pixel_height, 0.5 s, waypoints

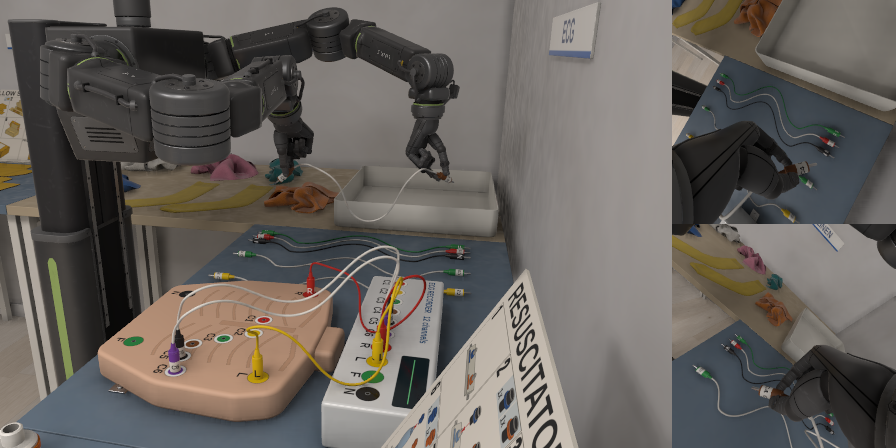R -92 225 1061, -1 100 -3, 26 3 97, 1, tips 14 29 105, 13 49 106, 6 38 53, -9 36 47, -18 35 43. L 211 241 1100, 51 80 -31, 67 -60 -43, 2, tips 14 -29 104, 14 -49 105, 6 -38 53, -9 -36 47, -18 -35 43. Base. Camera 431, 0 30 95, 100 0 0

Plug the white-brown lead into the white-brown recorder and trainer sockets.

R288169206499500499499t501506498i501493498m500500502r500499502l501499502 L439173190498499501498t501496499i500505499m500501502r500501502l501500502 B500500500
